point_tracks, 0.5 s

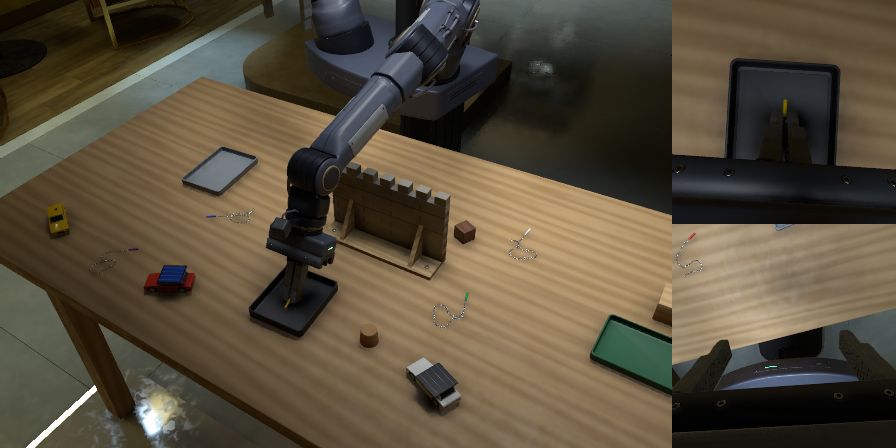R -105 -441 1323, 6 76 65, -71 -42 56, 110. L -76 123 1083, -18 94 30, -85 -30 43, 3. Base. Camera 813, -6 -76 -65
0: (279.6, -41.0, 1.246)
1: (306.9, 24.4, 1.287)
2: (266.3, 10.0, 1.360)
10: (302.7, 229.3, 1.047)
11: (286.2, 290.9, 1.088)
12: (296.8, 295.5, 1.078)
base: (0.000, 0.000, 0.000)

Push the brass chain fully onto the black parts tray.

0: (279.5, -41.0, 1.246)
1: (306.8, 24.4, 1.287)
2: (266.3, 10.1, 1.360)
10: (302.8, 229.6, 1.047)
11: (281.8, 289.3, 1.092)
12: (301.3, 297.7, 1.074)
